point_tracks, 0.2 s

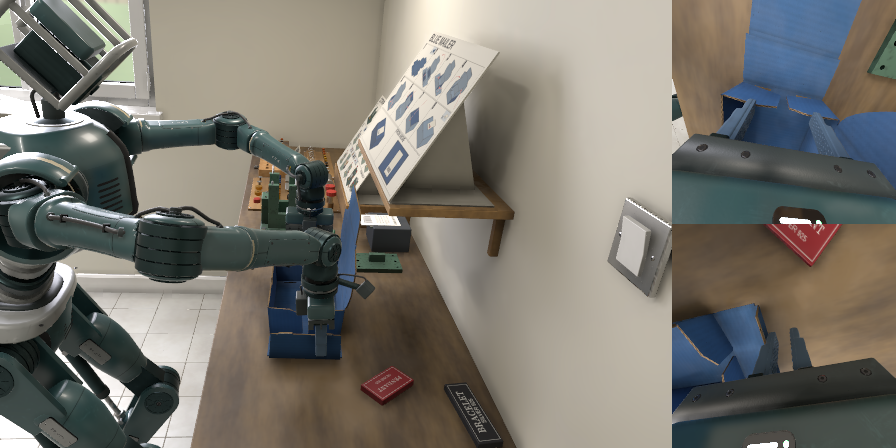R -29 232 1038, 0 91 40, 5 40 -91, 18. L -69 78 1332, -6 92 39, 100 4 8, 76. Base. Camera 1487, 7 -91 -40
0: (319.5, 289.8, 0.990)
1: (319.7, 338.2, 1.056)
2: (320.2, 350.2, 1.021)
10: (309.0, 209.5, 1.285)
11: (326.2, 255.6, 1.335)
12: (287.1, 254.3, 1.328)
base: (0.000, 0.000, 0.000)

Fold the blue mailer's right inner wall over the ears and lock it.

0: (309.8, 283.6, 1.003)
1: (318.5, 328.0, 1.078)
2: (319.1, 345.9, 1.025)
10: (308.2, 212.8, 1.289)
11: (325.4, 258.6, 1.339)
12: (286.2, 257.1, 1.332)
